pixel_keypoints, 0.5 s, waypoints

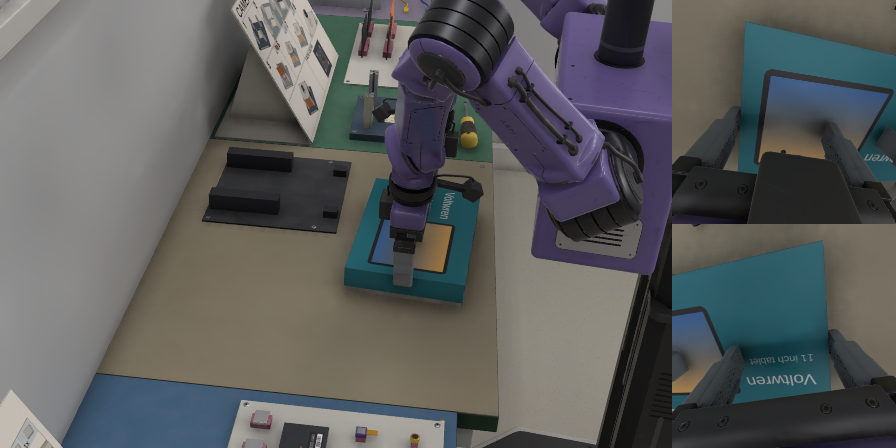R 150 -50 1650, -6 90 44, 20 -42 88, 94. L 111 48 1500, 0 75 66, 21 -65 73, 94. Base. Camera 919, 3 -83 -55

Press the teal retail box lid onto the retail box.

R597312489586432489593398487 L576418475577473478566548478 B500500500
